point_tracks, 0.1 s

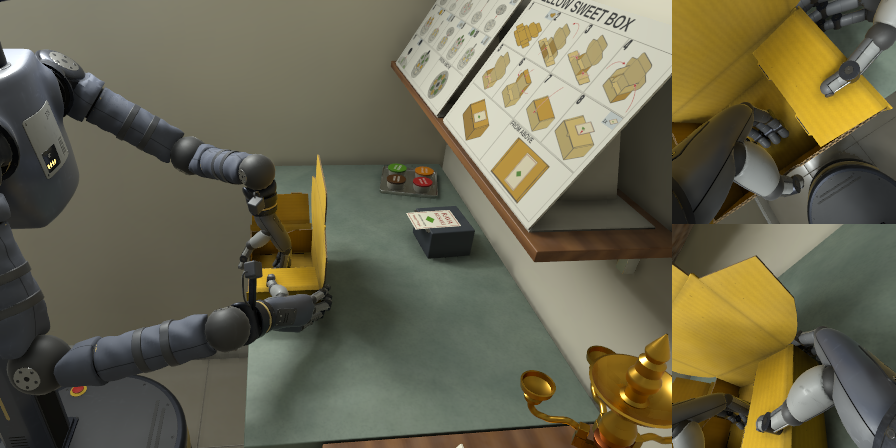R -77 122 1024, -3 -30 95, 97 22 10, 96, tips 17 -7 124, 21 106 124, 4 106 125, -13 107 122, -28 104 102. L -170 102 1116, -52 80 32, -85 -44 -27, 52, tips 15 -13 125, 21 -80 125, 4 -80 125, -12 -81 122, -28 -83 110. Base. Camera 717, 4 -85 -53
0: (293.8, 311.9, 0.909)
1: (268.2, 278.1, 1.018)
2: (324.9, 290.2, 1.030)
3: (0.017, -0.007, 0.124)
4: (0.021, 0.106, 0.124)
5: (0.004, 0.106, 0.125)
6: (-0.013, 0.107, 0.122)
7: (-0.028, 0.104, 0.102)
10: (283.5, 226.0, 1.078)
11: (242.0, 262.7, 1.106)
12: (271.5, 276.5, 1.126)
13: (0.015, -0.013, 0.125)
14: (0.021, -0.080, 0.125)
15: (0.004, -0.080, 0.125)
16: (-0.012, -0.081, 0.122)
17: (-0.028, -0.083, 0.110)
base: (0.000, 0.000, 0.000)

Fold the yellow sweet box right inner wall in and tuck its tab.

0: (294.9, 313.9, 0.914)
1: (268.9, 280.1, 1.023)
2: (325.2, 292.3, 1.035)
3: (0.008, -0.007, 0.123)
4: (0.020, 0.103, 0.125)
6: (-0.013, 0.103, 0.122)
10: (285.1, 231.1, 1.087)
11: (241.6, 265.9, 1.113)
12: (272.7, 281.4, 1.135)
13: (0.015, -0.017, 0.124)
14: (0.021, -0.081, 0.125)
15: (0.004, -0.098, 0.126)
16: (-0.014, -0.092, 0.122)
